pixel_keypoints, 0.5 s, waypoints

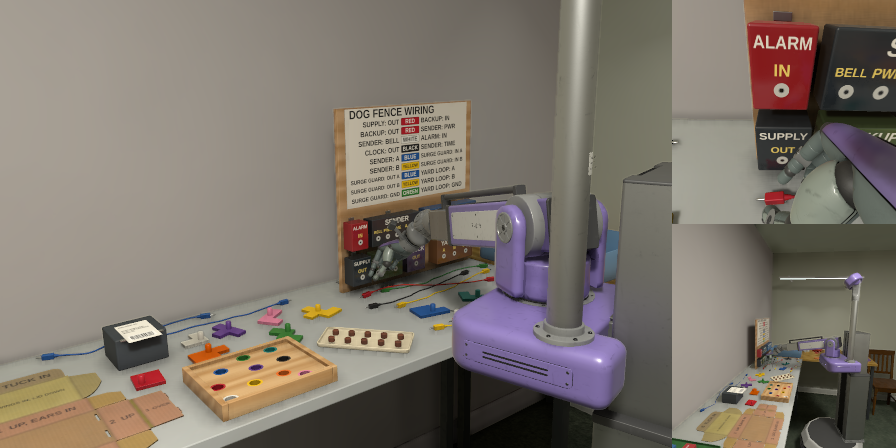R 111 147 1787, -51 86 2, -27 -18 95, 9, tips 15 28 122, 15 68 123, 6 36 87, -9 31 78, -19 32 70. Base. Camera 626, -3 -97 -22

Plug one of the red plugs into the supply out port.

R552548519533602517529597521t500500500i500500500r500500499l500500500
